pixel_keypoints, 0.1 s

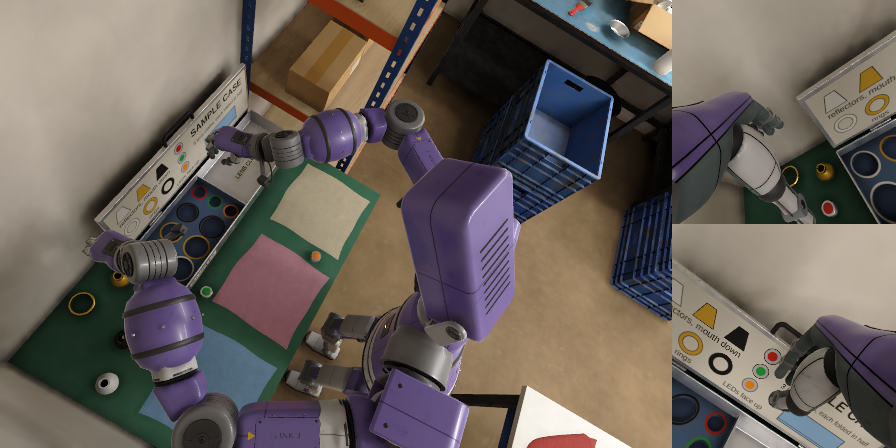R -295 -168 1010, -51 22 83, -77 -54 -33, 16, tips 15 31 125, 21 62 125, 4 62 125, -13 63 122. L -445 72 847, -25 38 89, 87 49 3, 96, tips 15 12 123, 21 -106 124, 4 -106 125, -13 -107 122. Base. Camera 1175, 25 -38 -89

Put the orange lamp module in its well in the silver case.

R408389516403424516387410515t500500500i500500500m500500500r500500500 L277520500
